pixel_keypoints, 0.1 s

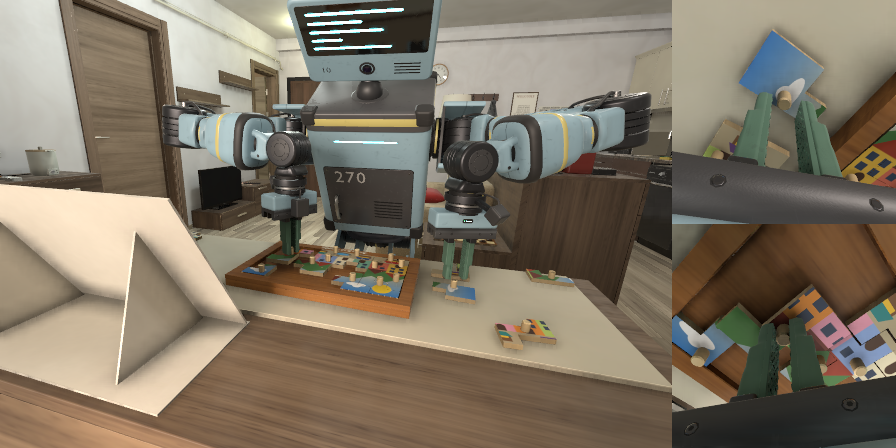R -99 51 698, -2 96 27, 73 -17 67, 11. L 228 91 613, -2 96 27, -100 -1 -3, 21. Base. Camera 296, 2 -96 -26

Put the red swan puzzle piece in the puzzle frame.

R453453500450536506458533496 L625481501 B500500500
